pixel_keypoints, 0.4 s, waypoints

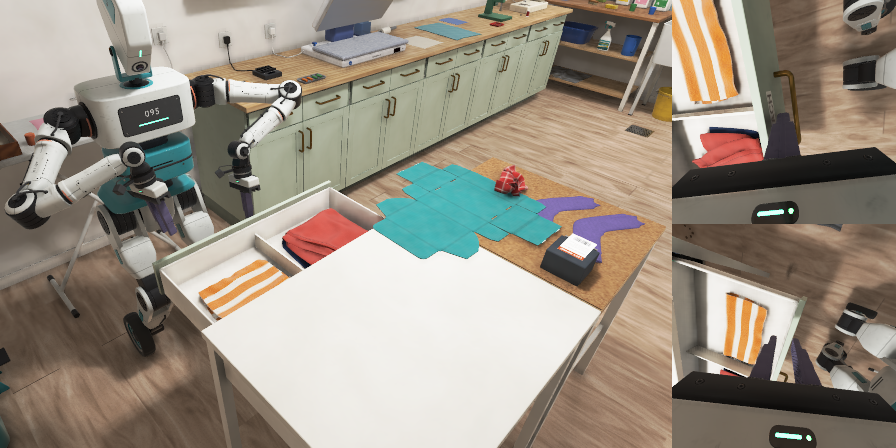R -517 16 1443, 19 81 55, -79 -21 58, 28. L -317 -19 1721, 7 92 39, -69 -24 68, 0. Base. Camera 1099, 3 -81 -59

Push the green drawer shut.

R317457500 L416455489420501488425504483
